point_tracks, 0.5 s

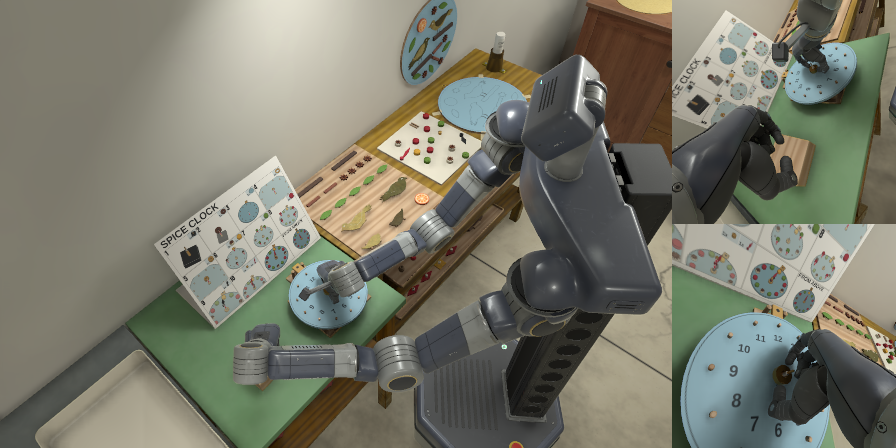R -18 187 1464, 6 63 77, -39 -70 60, 19, tips 17 23 107, 17 70 108, 7 44 68, -10 41 59, -22 40 54. L -141 307 1233, 7 63 77, 6 77 -63, 9, tips 17 -30 106, 18 -64 108, 7 -44 74, -10 -40 66, -21 -39 60. Base. Camera 1296, -7 -63 -77
0: (325.0, 265.5, 1.371)
1: (331.1, 295.3, 1.453)
2: (325.8, 284.5, 1.476)
3: (0.017, 0.023, 0.107)
4: (0.017, 0.070, 0.108)
5: (0.007, 0.044, 0.068)
6: (-0.010, 0.041, 0.059)
7: (-0.022, 0.040, 0.054)
10: (266.6, 329.7, 1.141)
11: (275.0, 359.6, 1.224)
12: (275.2, 348.1, 1.243)
13: (0.017, -0.030, 0.106)
14: (0.018, -0.064, 0.108)
15: (0.007, -0.044, 0.074)
16: (-0.010, -0.040, 0.066)
17: (-0.021, -0.039, 0.060)
base: (0.000, 0.000, 0.000)

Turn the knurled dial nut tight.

0: (323.6, 265.3, 1.372)
1: (334.2, 289.8, 1.463)
2: (320.5, 289.3, 1.467)
4: (0.016, 0.070, 0.108)
5: (0.007, 0.043, 0.074)
6: (-0.010, 0.040, 0.065)
7: (-0.021, 0.038, 0.059)
10: (266.4, 329.5, 1.141)
11: (274.8, 359.5, 1.224)
12: (275.0, 348.0, 1.243)
15: (0.007, -0.044, 0.073)
